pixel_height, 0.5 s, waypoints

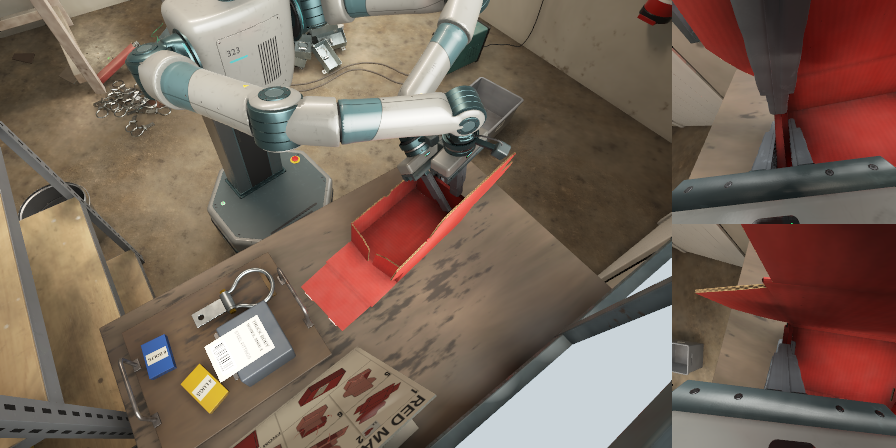R 296 712 524, 24 97 3, -71 20 -68, 0. L 298 782 531, 55 67 -50, -72 8 -69, 16. Base. Camera 811, 0 86 51, 100 0 0

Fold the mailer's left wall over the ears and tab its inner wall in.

R451196066499499503500 L449204027493500505484 B500500500
